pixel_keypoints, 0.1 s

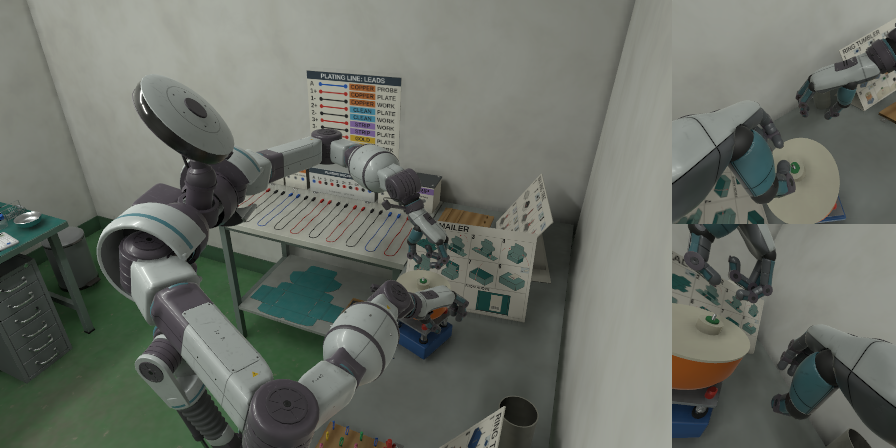R 304 267 1314, 41 69 60, 82 -56 9, 44, tips 21 26 153, 34 90 155, 9 91 155. L 269 125 1430, -7 93 37, -83 -26 50, 12, tips 24 -35 133, 26 -81 135, 8 -54 92. Base. Camera 1127, -3 -86 -51

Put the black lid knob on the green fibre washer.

R596604500598654499618632500t500500500i500500500m500500500 L594505500582557502594564498t500510510i499488512m500497516 B500500500
